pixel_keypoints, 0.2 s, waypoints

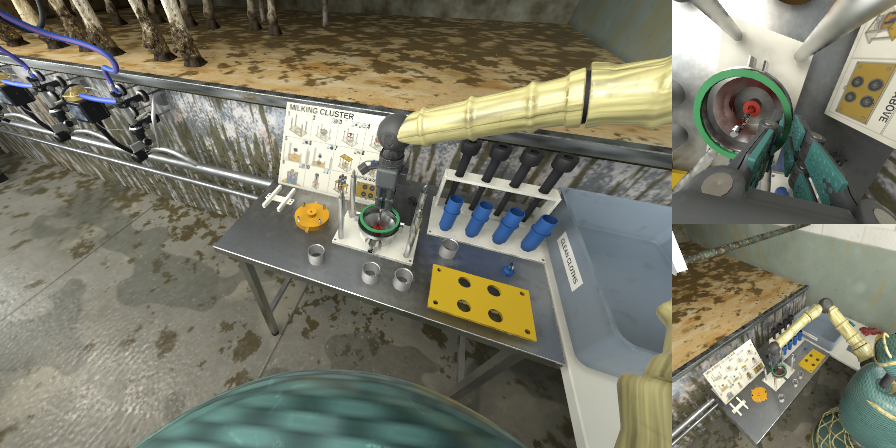R 148 -66 786, 3 65 76, 35 -71 61, 12. Camera 622, 0 -70 -71

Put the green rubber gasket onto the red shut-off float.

R551426509546475515547467507
